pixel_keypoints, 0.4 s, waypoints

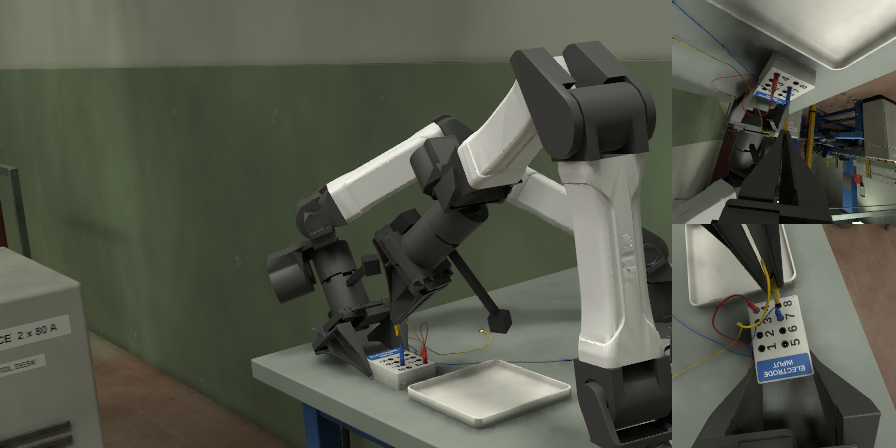R 70 189 1455, 33 89 -32, -87 17 -46, 60. L 83 120 1390, -53 57 63, -65 21 -73, 5. Camera 491, -9 -98 -20

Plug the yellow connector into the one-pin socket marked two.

R520586500571696498528714502 L625564520566642520576636517
